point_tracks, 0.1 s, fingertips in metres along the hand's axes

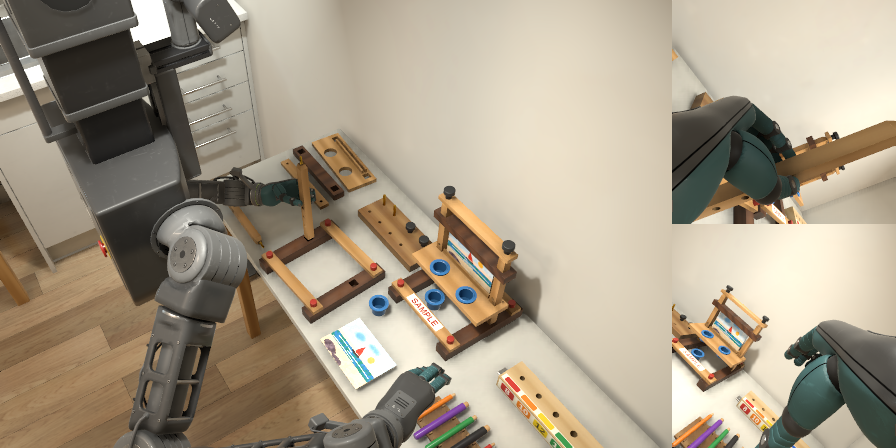R 128 295 1075, 29 38 88, 56 -81 17, 96, tips 15 -12 123, 21 106 124, 4 106 125, -13 107 122. L -82 -62 1687, 57 40 -72, -81 41 -42, 15, tips 15 -31 124, 24 -60 126, 6 -62 125, -10 -43 56. Base. Camera 1366, -3 -68 -73
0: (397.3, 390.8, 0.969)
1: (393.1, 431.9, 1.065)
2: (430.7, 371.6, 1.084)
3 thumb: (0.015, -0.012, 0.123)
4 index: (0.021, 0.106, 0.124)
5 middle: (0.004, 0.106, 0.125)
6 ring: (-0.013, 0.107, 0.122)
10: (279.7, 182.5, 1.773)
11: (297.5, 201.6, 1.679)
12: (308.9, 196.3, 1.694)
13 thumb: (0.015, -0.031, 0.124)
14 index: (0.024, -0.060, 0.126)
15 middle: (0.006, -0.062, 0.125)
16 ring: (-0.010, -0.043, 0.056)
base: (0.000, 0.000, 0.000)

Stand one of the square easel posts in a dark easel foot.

0: (397.3, 390.8, 0.969)
1: (393.1, 431.9, 1.065)
2: (430.7, 371.6, 1.085)
10: (279.7, 183.5, 1.775)
11: (300.1, 201.7, 1.686)
12: (306.7, 198.7, 1.695)
13 thumb: (0.015, -0.043, 0.121)
14 index: (0.023, -0.054, 0.124)
15 middle: (0.005, -0.056, 0.122)
